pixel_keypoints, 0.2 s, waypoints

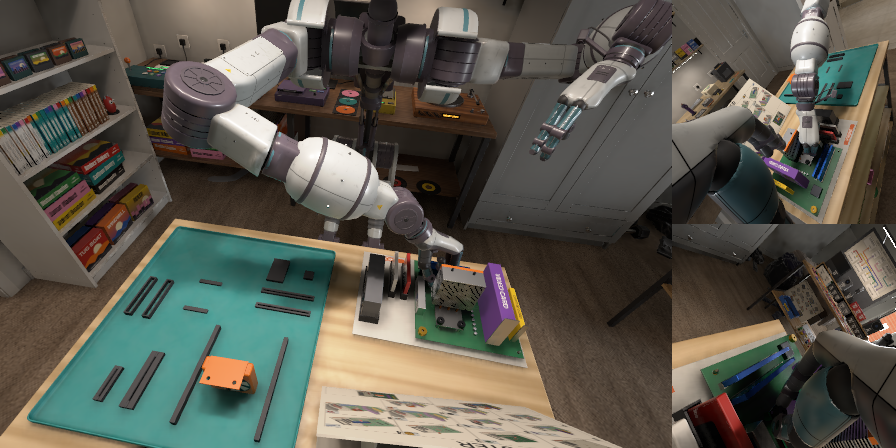R 264 145 811, 8 91 41, 97 -16 18, 1, tips 20 41 153, 25 71 155, 9 55 79. L 495 -189 716, -7 74 67, 75 -41 53, 119, tips 21 12 152, 34 -127 155, 9 -129 155. Base. Camera 694, 7 -74 -67

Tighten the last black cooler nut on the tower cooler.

R603521500598583500603582499t504518494i502483494m500500500 L747294500726363500703388500t501500500i500498500m500499500 B500500500
